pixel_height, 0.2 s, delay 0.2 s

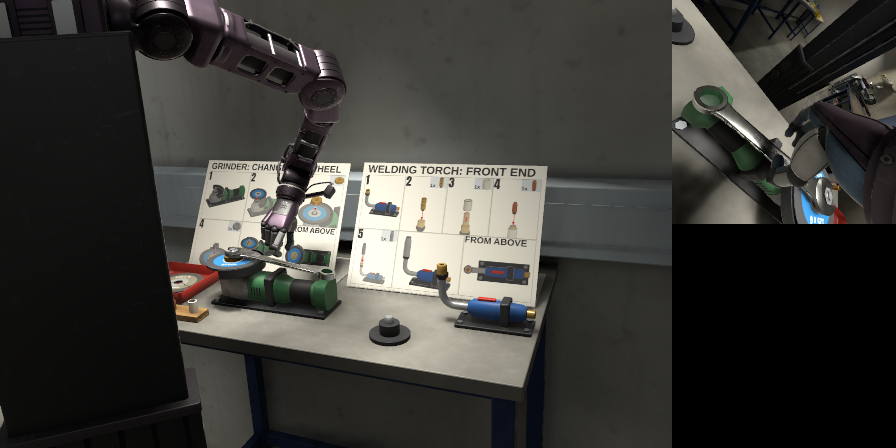R -145 433 1238, -15 99 6, -35 1 -94, 18, tips 14 18 90, 14 60 91, 6 37 61, -8 34 54, -19 34 48. Base. Camera 550, -2 29 96, 100 7 0

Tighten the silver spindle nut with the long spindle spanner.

R293253121499500501501t500500500i500500500m500500501r500500501l500500501 B500500500
